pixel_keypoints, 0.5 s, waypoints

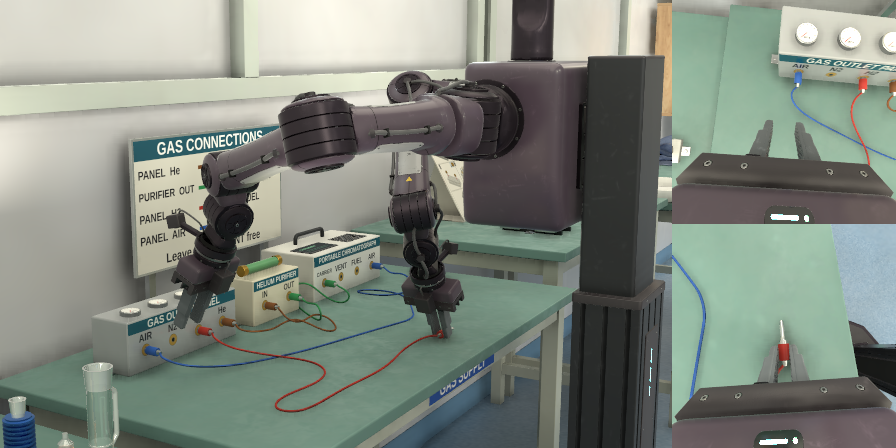R 212 213 1944, 24 83 50, 82 10 -56, 14. L -249 158 1641, -36 85 39, 53 -15 83, 31. Base. Camera 1307, 0 -98 -17

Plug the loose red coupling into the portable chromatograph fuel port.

R591546509595615508604617513 L375550500363632500343643500 B500500500
